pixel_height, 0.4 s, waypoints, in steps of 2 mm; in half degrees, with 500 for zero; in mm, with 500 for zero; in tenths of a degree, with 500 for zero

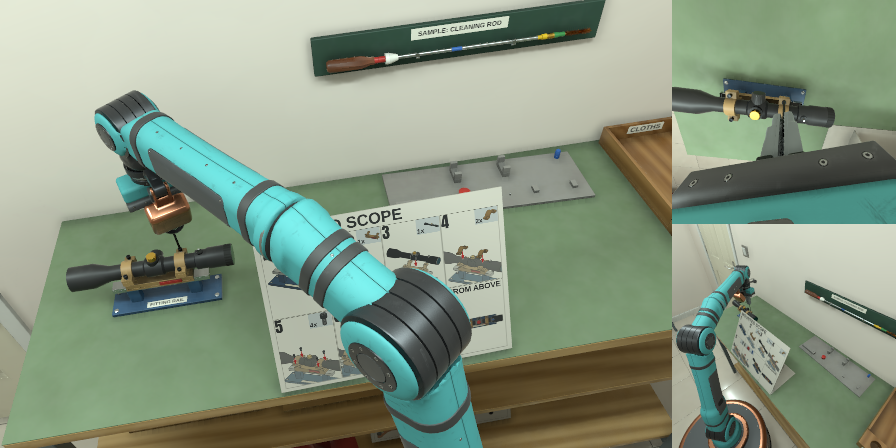R -360 725 729, 0 100 0, 87 0 49, 4. Base. Camera 1757, -5 72 70, 100 7 0

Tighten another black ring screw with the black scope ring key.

R169222515500508500501 B500500500
